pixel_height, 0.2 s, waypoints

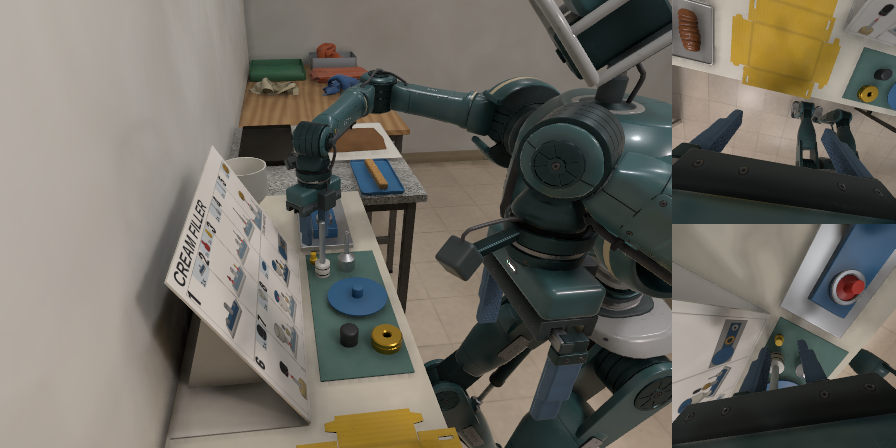R -43 497 810, 0 100 2, 67 -1 74, 38. L 172 331 320, 0 100 1, -12 -1 99, 110. Base. Camera 567, 0 50 86, 100 0 0

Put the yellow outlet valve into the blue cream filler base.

R314239059499486499500 L512352236 B500500500
